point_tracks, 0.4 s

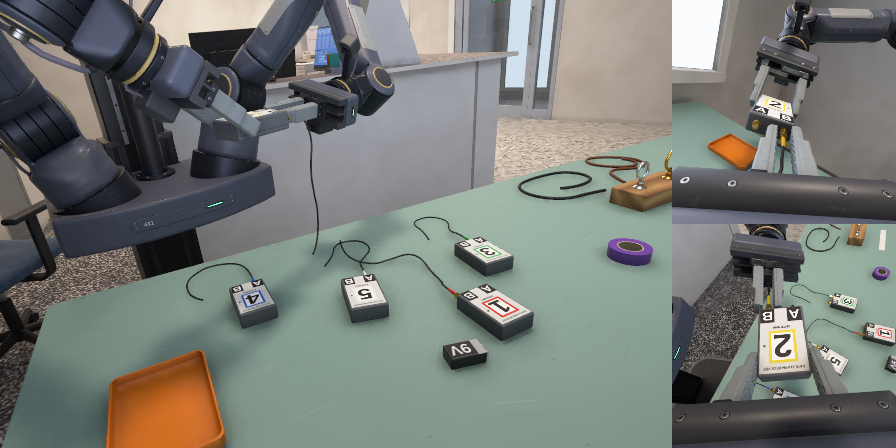R -131 -129 533, 55 34 76, 75 20 -63, 54. L -85 -159 604, -66 37 -66, -75 -42 52, 14. Camera 362, -9 -91 -40
0: (149.1, 64.3, 0.442)
1: (216.4, 121.5, 0.557)
2: (250.7, 124.4, 0.510)
10: (331.1, 99.8, 0.683)
11: (268.4, 110.6, 0.613)
12: (284.3, 117.2, 0.595)

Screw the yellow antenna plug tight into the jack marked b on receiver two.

0: (148.9, 64.3, 0.442)
1: (218.4, 121.4, 0.554)
2: (248.1, 124.1, 0.513)
10: (331.3, 100.2, 0.683)
11: (272.1, 102.6, 0.601)
12: (280.9, 125.4, 0.607)
